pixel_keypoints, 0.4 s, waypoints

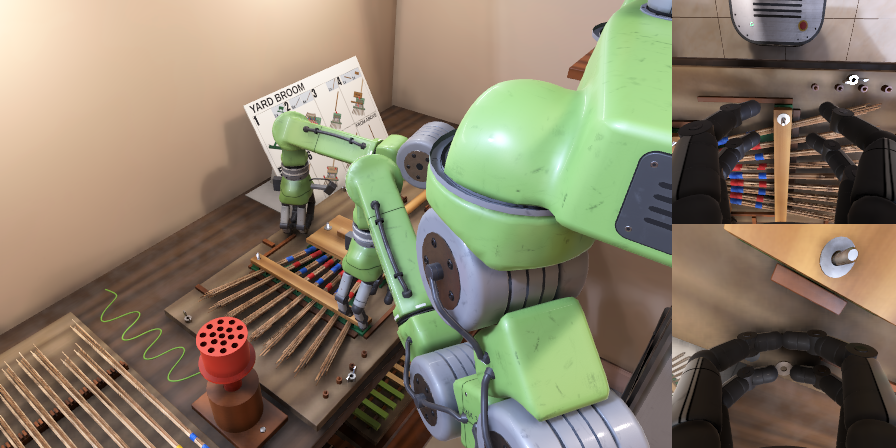R -86 9 1210, 2 80 60, -21 59 -78, 0, tips 18 -7 130, 18 5 131, -18 13 130, -18 -14 131. L 59 139 895, 2 80 60, -64 47 -61, 57, tips 19 42 146, 18 -31 147, -18 -33 147, -18 32 147. Base. Camera 748, -2 -80 -60

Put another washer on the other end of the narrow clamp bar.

R460442501465499503462510498t500503499i500495497m500494498r500506498 L534539500525627512539607489t500482500i500519500m500520500r500481500 B500500500
